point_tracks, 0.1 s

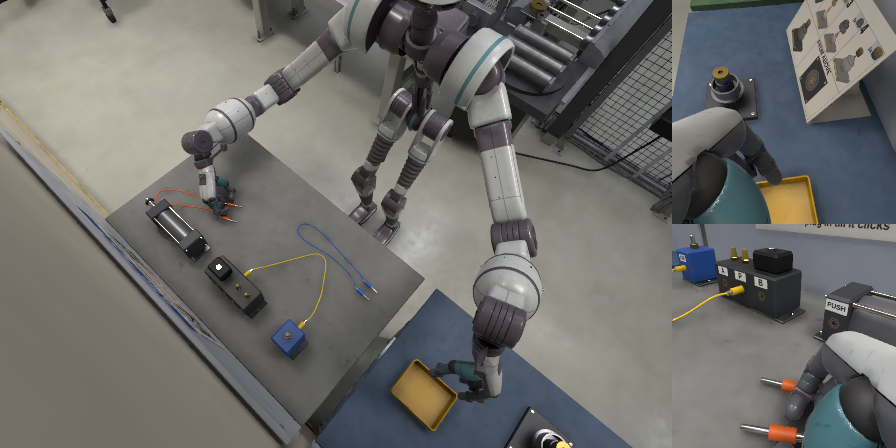R -395 -70 1413, 45 51 73, -26 86 -44, 13, tips 24 34 133, 26 80 135, 8 55 92. L 273 383 899, -57 47 68, -75 -64 -18, 50, tips 21 -10 153, 21 -106 155, 9 -55 93. Base. Camera 2110, 5 -44 -90
0: (207.0, 185.6, 1.325)
1: (231.1, 200.6, 1.420)
2: (227.7, 208.0, 1.406)
3: (0.024, 0.034, 0.133)
4: (0.026, 0.080, 0.135)
5: (0.008, 0.055, 0.092)
10: (492.5, 373.6, 0.818)
11: (439.5, 375.3, 0.893)
12: (459.7, 391.7, 0.906)
13: (0.021, -0.010, 0.153)
14: (0.021, -0.106, 0.155)
15: (0.009, -0.055, 0.093)
base: (0.000, 0.000, 0.000)

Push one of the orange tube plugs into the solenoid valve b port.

0: (207.7, 187.1, 1.334)
1: (231.4, 202.1, 1.429)
2: (228.1, 209.3, 1.415)
3: (0.024, 0.035, 0.134)
4: (0.026, 0.081, 0.135)
5: (0.008, 0.055, 0.093)
10: (492.7, 373.6, 0.818)
11: (439.6, 375.3, 0.893)
12: (459.9, 391.8, 0.906)
13: (0.022, -0.011, 0.153)
